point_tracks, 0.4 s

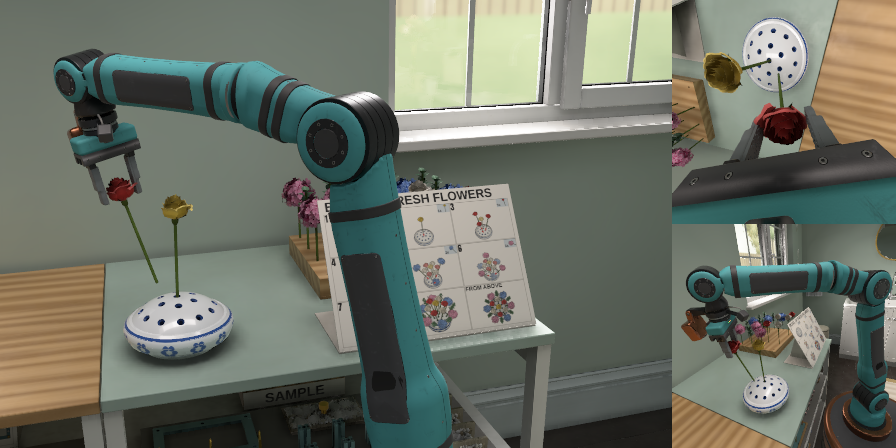R -408 -60 1397, 18 91 37, -79 36 -50, 56. Base. Camera 1423, -1 -95 -30
0: (100.8, 130.7, 1.353)
1: (137.9, 184.8, 1.416)
2: (100.5, 198.2, 1.379)
base: (0.000, 0.000, 0.000)

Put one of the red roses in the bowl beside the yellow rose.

0: (102.0, 135.4, 1.353)
1: (138.1, 189.7, 1.416)
2: (102.1, 202.5, 1.380)
